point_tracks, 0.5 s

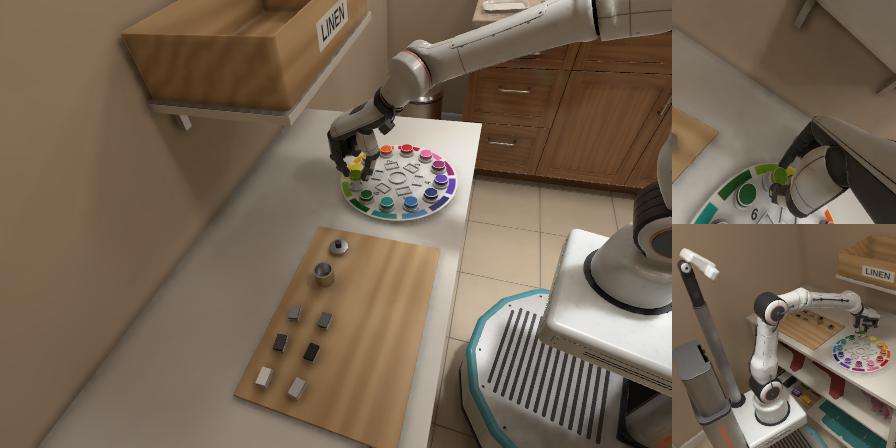R 46 -128 912, 11 69 72, -89 -25 37, 14, tips 21 41 177, 22 89 178, 10 64 89, -14 60 80, -31 59 72. Camera 1438, -11 -68 -72
0: (350.1, 128.5, 0.825)
1: (360.3, 172.3, 0.905)
2: (347.5, 169.5, 0.918)
3: (0.021, 0.041, 0.177)
4: (0.022, 0.089, 0.178)
5: (0.010, 0.064, 0.089)
6: (-0.014, 0.060, 0.080)
7: (-0.031, 0.059, 0.072)

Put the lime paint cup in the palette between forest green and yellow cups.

0: (350.3, 136.2, 0.839)
1: (357.7, 178.1, 0.922)
2: (350.4, 176.5, 0.930)
3: (0.022, 0.050, 0.175)
4: (0.023, 0.080, 0.176)
6: (-0.014, 0.060, 0.079)
7: (-0.030, 0.059, 0.072)
